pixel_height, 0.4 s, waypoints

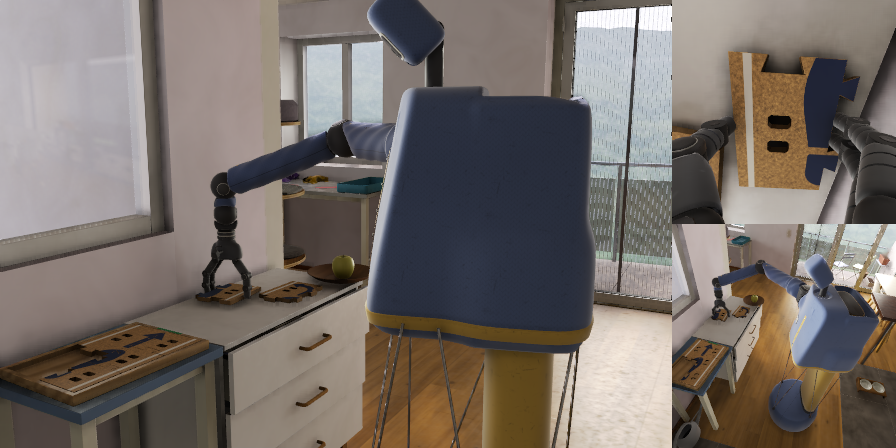R -370 624 2216, 0 100 0, -91 0 41, 124, tips 0 -75 177, 15 72 179, -15 72 178. Base. Camera 653, 0 18 98, 100 1 0

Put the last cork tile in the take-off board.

R225280065500492500485t500517501i500488502m500487501 B500500500
